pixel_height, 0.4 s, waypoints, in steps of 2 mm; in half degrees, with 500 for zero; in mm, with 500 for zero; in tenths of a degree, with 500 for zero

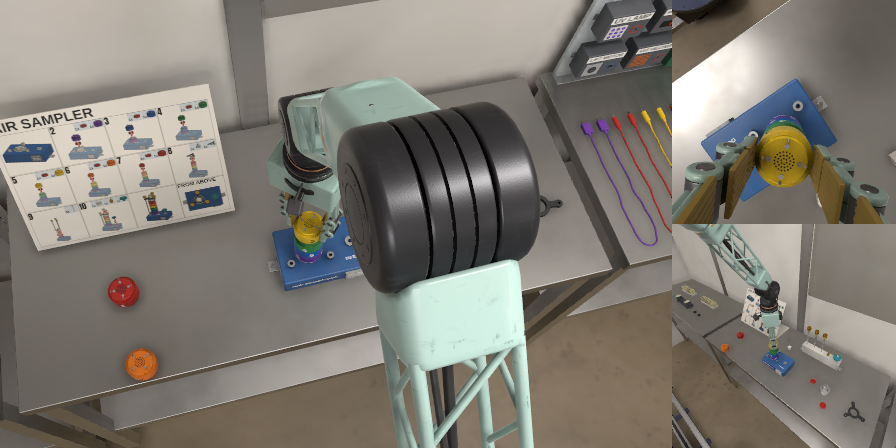R 9 1102 511, 0 100 0, -89 0 46, 57. Base. Camera 2151, 5 91 42, 100 -5 0

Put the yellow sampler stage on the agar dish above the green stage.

R308225514500500500494 B500500500
